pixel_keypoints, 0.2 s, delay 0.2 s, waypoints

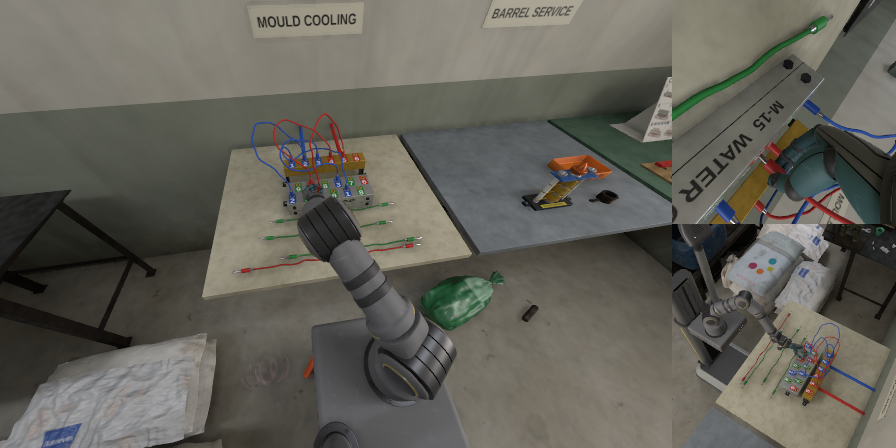R -66 -139 859, 40 -57 72, -92 -25 31, 7, tips 13 29 104, 16 50 105, 6 48 104. Base. Head -9 52. Camera 675, 0 -62 -78

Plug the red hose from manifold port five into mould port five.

R466468498484446501480444496t501503499i501499500m499498500 B500500500 E498498
